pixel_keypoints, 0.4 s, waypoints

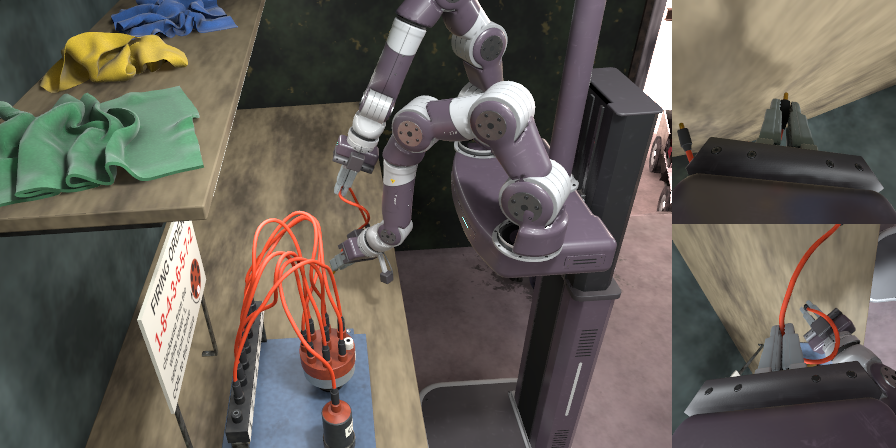R 13 -84 1380, -34 77 55, 94 30 16, 6. L 7 99 1463, -56 40 73, -77 7 -63, 14. Base. Camera 1831, -6 -81 -58

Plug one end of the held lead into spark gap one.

R524394509494450506517462510 L518504439487536448495535442 B500500500
